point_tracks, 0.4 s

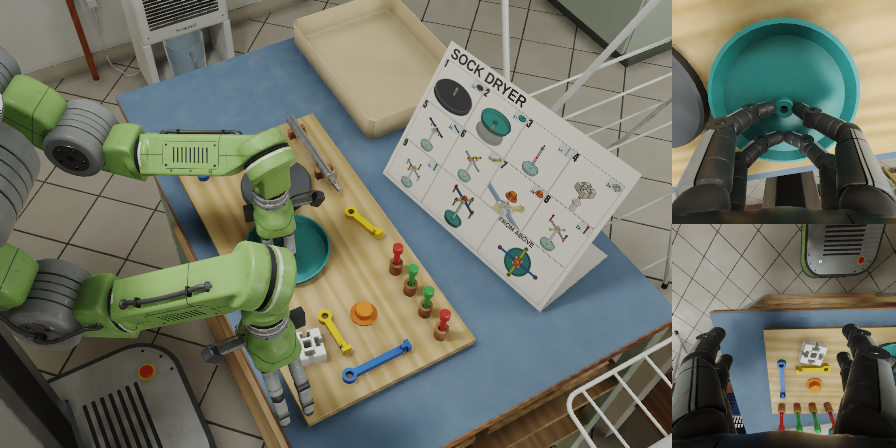R -91 215 1042, 0 60 80, -47 -70 53, 126, tips 18 -74 147, 18 74 147, -18 74 147, -18 -74 147. L -107 46 1309, 0 60 80, 23 78 -59, 16, tips 18 16 146, 18 -16 146, -18 -7 142, -18 7 142. Base. Camera 1108, 0 -60 -80
0: (267.0, 330.4, 0.947)
1: (295.0, 412.3, 1.004)
2: (252.3, 330.8, 1.081)
3: (0.018, -0.074, 0.147)
4: (0.018, 0.074, 0.147)
5: (-0.018, 0.074, 0.147)
6: (-0.018, -0.074, 0.147)
10: (271.6, 207.6, 1.213)
11: (278.2, 256.0, 1.299)
12: (274.7, 240.3, 1.320)
13: (0.018, 0.016, 0.146)
14: (0.018, -0.016, 0.146)
15: (-0.018, -0.007, 0.142)
16: (-0.018, 0.007, 0.142)
base: (0.000, 0.000, 0.000)

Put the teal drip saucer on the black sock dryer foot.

0: (266.9, 330.1, 0.947)
1: (295.0, 412.1, 1.004)
2: (252.3, 330.6, 1.081)
10: (271.2, 201.7, 1.201)
11: (277.0, 247.7, 1.290)
12: (274.9, 238.3, 1.303)
13: (0.018, 0.008, 0.143)
14: (0.018, -0.006, 0.142)
15: (-0.018, -0.005, 0.141)
16: (-0.018, 0.005, 0.142)
